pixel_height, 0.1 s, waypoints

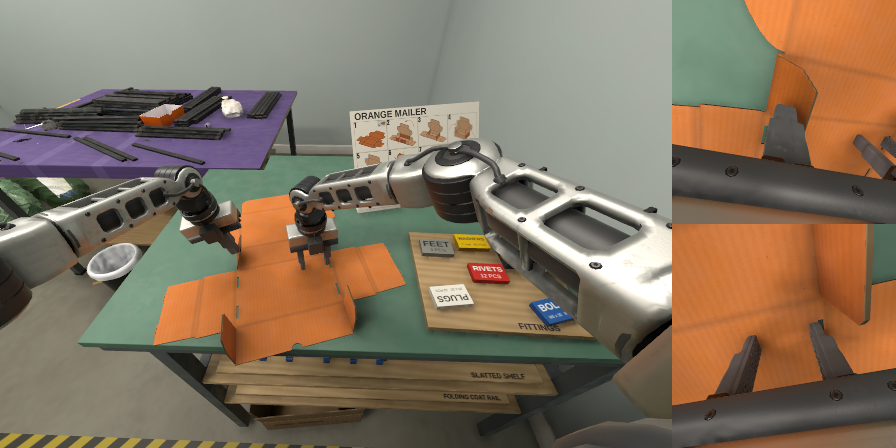R -55 512 420, 0 100 0, 96 0 26, 51. L -251 465 424, 18 98 11, 95 -20 25, 0. Base. Head -15 43. Camera 527, 0 67 74, 100 0 0

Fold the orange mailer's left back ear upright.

R315265000500500500501 L249254022501500488501 B500500500 E501499
